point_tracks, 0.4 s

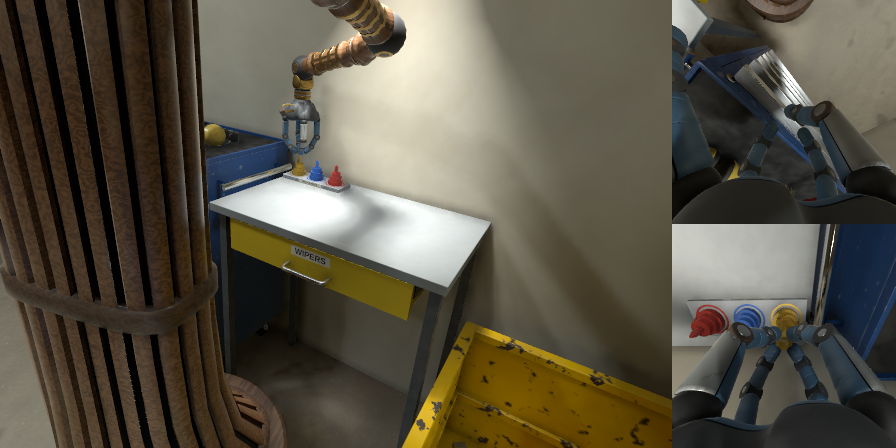R -133 -279 1486, -8 91 40, -22 -41 88, 19, tips 0 -18 179, 18 0 179, 0 20 179, -20 0 179. L -580 -272 1240, -8 91 41, -42 34 -84, 20, tips 0 14 179, 140 0 161, 0 -26 179, -45 0 179. Base. Camera 1342, 8 -91 -41
0: (300.7, 115.1, 1.438)
1: (300.0, 149.3, 1.469)
2: (298.5, 146.8, 1.504)
3: (0.000, -0.018, 0.179)
4: (0.018, 0.000, 0.179)
5: (0.000, 0.020, 0.179)
6: (-0.020, 0.000, 0.179)
10: (143.5, 95.0, 1.190)
11: (142.6, 136.3, 1.223)
12: (153.2, 134.2, 1.256)
13: (0.000, 0.014, 0.179)
14: (0.140, 0.000, 0.161)
15: (0.000, -0.026, 0.179)
16: (-0.045, 0.000, 0.179)
base: (0.000, 0.000, 0.000)

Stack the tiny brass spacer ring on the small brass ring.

0: (299.6, 115.2, 1.440)
1: (298.7, 148.8, 1.479)
2: (297.7, 147.2, 1.501)
3: (0.000, -0.009, 0.174)
4: (0.004, -0.001, 0.171)
5: (0.000, 0.006, 0.172)
6: (-0.006, 0.000, 0.171)
10: (143.6, 94.8, 1.190)
11: (142.7, 136.1, 1.222)
12: (153.3, 134.1, 1.256)
15: (0.000, -0.025, 0.179)
16: (-0.045, 0.000, 0.180)
